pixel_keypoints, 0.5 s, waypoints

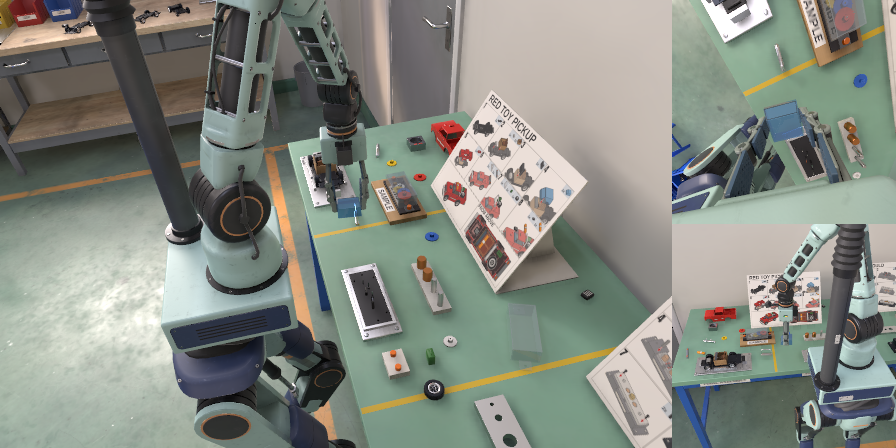R 29 -54 1166, 9 77 63, 100 -10 -2, 53. Base. Camera 835, -9 -77 -63

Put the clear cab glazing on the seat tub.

R507398500498466500525462500 B505528500
